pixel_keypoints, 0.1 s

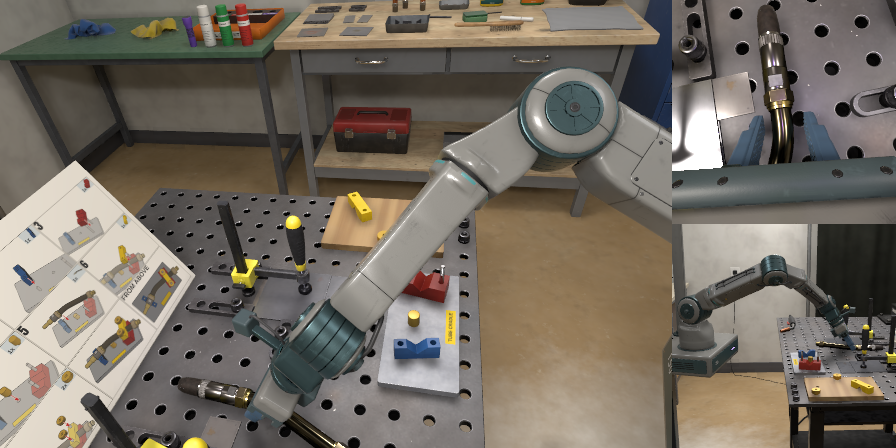R -110 258 665, -45 57 69, 33 -61 72, 40. Base. Camera 626, -8 -78 -62

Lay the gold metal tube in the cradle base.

R456716501422768523428749479 B500500500
